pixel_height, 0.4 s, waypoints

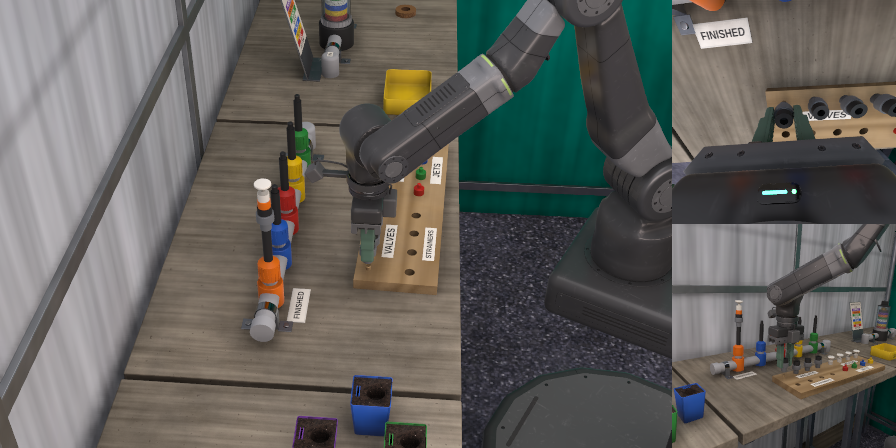R 39 996 1187, 0 100 0, 10 0 99, 26. Base. Camera 1063, -1 62 78, 100 1 0

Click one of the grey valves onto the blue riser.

R345205149500500500490 B500500500
